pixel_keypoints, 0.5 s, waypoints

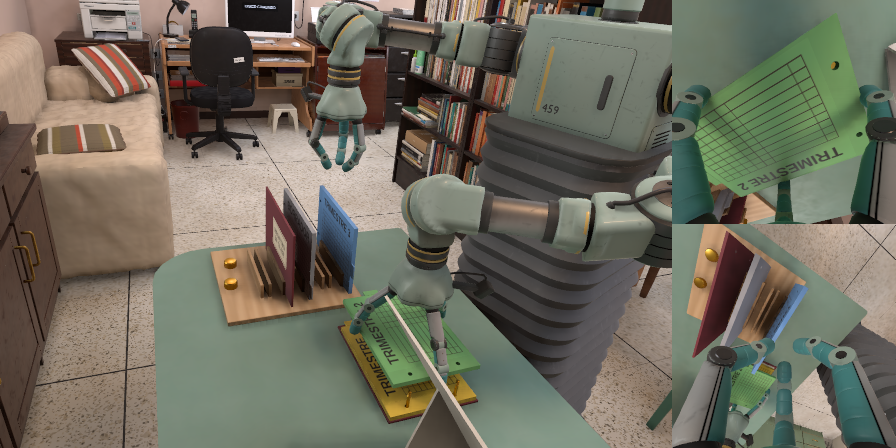R 4 -123 964, -6 89 46, 94 -10 33, 25, tips 0 -21 147, 18 10 147, -17 11 147. L 120 183 780, -7 88 46, 33 46 -83, 142, tips 0 90 141, 78 -46 141, -78 -45 141. Base. Camera 567, 7 -89 -46

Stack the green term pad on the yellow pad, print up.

R505314500491406501511404499t500500500i500500500m499500500 L585593491599743491553639492t499493503i484507507m512505505 B500500500
